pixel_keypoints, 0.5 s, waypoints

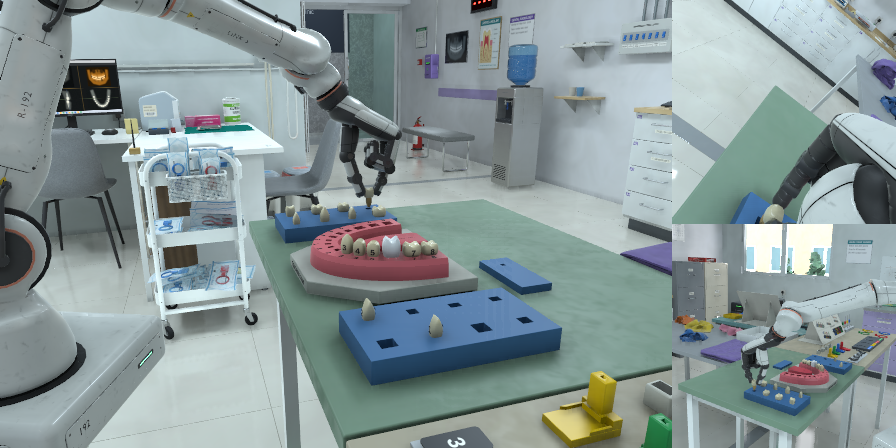R 70 -77 1050, 2 96 29, 96 -10 26, 4, tips 21 47 176, 23 82 178, 9 62 91, -14 59 81, -31 59 74. Base. Camera 301, -2 -96 -28

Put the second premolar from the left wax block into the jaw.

R524318389519416397529416388t502518494i502483494m500502498r500502498l500500499
